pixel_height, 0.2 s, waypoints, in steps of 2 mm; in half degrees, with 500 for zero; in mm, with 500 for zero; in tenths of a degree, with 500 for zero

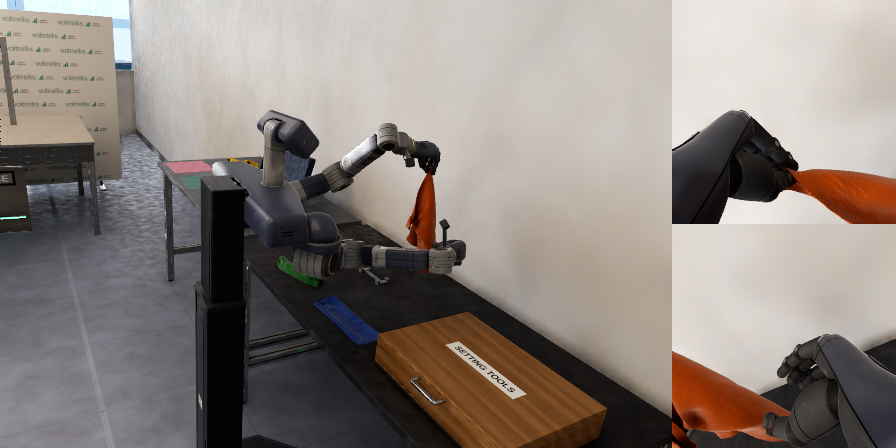R 405 656 1634, -26 25 93, 96 1 26, 42, tips 15 18 124, 21 75 125, 4 75 125, -13 76 122, -27 78 109. L 358 447 1763, 32 80 50, -89 43 -13, 0, tips 14 -40 125, 21 -50 125, 3 -48 126, -13 -47 122, -28 -49 110. Base. Camera 1799, 3 35 94, 100 -8 0

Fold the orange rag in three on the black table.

R442243571500500500490t500505500i500495500m500495500r500495500l500495500 L430170676501505501500t504479491i498512495m501507497r500500500l500500500 B500500500
